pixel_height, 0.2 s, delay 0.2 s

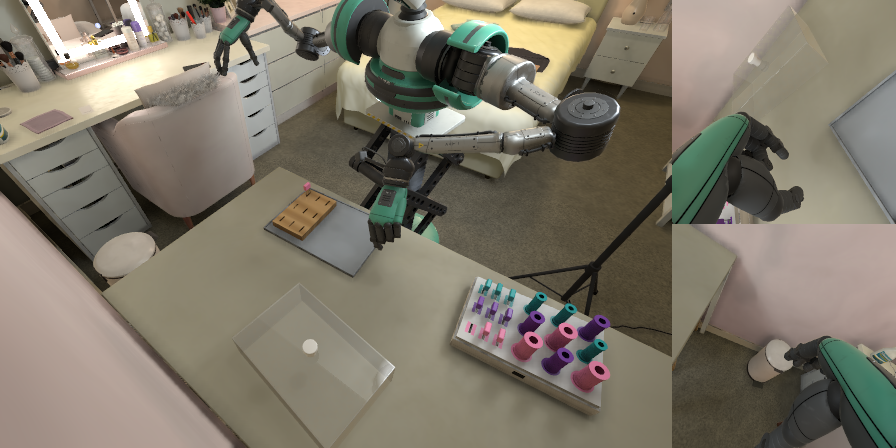R -316 413 1091, 0 100 0, -78 0 -63, 96, tips 15 -12 123, 21 106 124, 4 106 125, -13 107 122, -28 104 102. L 110 608 523, 19 98 -10, 53 -1 85, 21, tips 15 -21 124, 16 -72 126, 6 -43 74, -10 -40 66, -22 -39 59. Base. Camera 719, -1 73 69, 100 2 0

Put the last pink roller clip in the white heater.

R239066306500500500500 L354218110500501499501t500500500i500501500m500500500r500501501l501500500 B500500500
